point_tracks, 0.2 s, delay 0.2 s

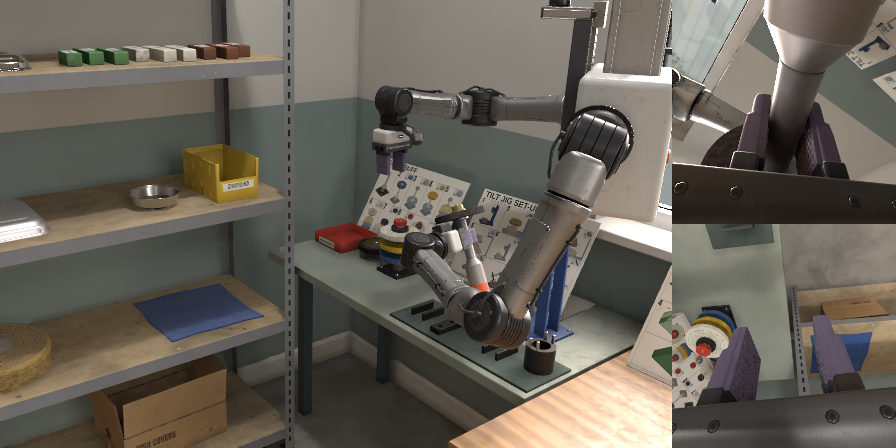R 143 -145 1819, -1 95 32, -75 20 -63, 46. L 327 34 1756, 78 -18 59, -56 20 80, 24. Base. Camera 888, 2 -94 -33
0: (392.1, 120.9, 1.781)
1: (399.0, 165.1, 1.839)
2: (381.3, 168.8, 1.798)
10: (432.0, 246.2, 1.685)
11: (459.6, 238.1, 1.774)
12: (472.0, 234.9, 1.739)
base: (0.000, 0.000, 0.000)

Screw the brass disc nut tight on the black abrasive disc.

0: (386.9, 119.8, 1.789)
1: (393.6, 163.7, 1.848)
2: (375.9, 167.4, 1.806)
10: (435.2, 240.5, 1.694)
11: (466.6, 232.8, 1.772)
12: (471.3, 229.1, 1.757)
